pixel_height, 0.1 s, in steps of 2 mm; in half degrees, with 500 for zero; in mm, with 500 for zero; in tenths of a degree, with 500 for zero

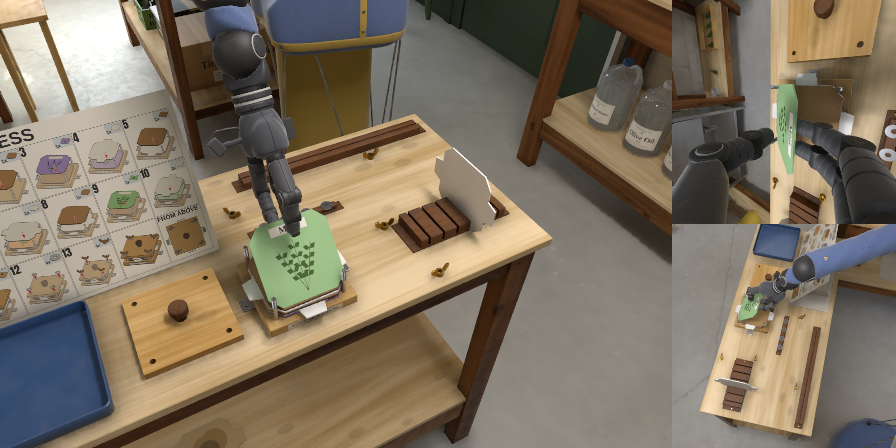R -80 617 637, 24 86 -45, -37 51 78, 25, tips 0 -25 177, 15 23 178, -15 23 178. Base. Camera 1626, 0 70 71, 100 0 0

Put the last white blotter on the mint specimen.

R283222494500500500501t500500500i500501500m500500500 B500500500
